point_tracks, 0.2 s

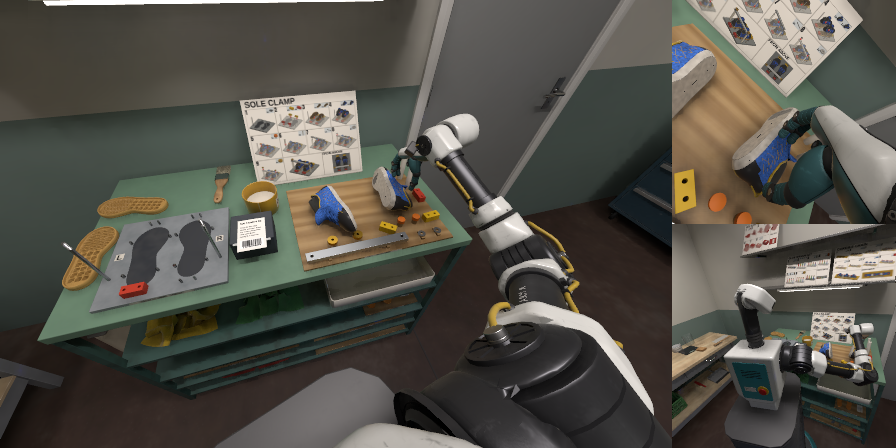R 208 -137 759, -2 68 73, -42 -67 61, 61, tips 15 9 125, 24 85 125, 7 85 125, -10 40 66, -21 39 60. Base. Head -30 45. Camera 601, 1 -68 -73
0: (412.7, 142.4, 0.671)
1: (411.0, 186.0, 0.734)
2: (395.4, 171.2, 0.784)
3: (0.015, 0.009, 0.125)
4: (0.024, 0.085, 0.125)
5: (0.007, 0.085, 0.125)
6: (-0.010, 0.040, 0.066)
7: (-0.021, 0.039, 0.060)
base: (0.000, 0.000, 0.000)
head: (-0.524, 0.785)

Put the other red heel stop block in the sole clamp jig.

0: (425.5, 143.5, 0.706)
1: (421.5, 185.2, 0.770)
2: (407.5, 170.1, 0.821)
3: (0.015, 0.008, 0.124)
head: (-0.522, 0.784)
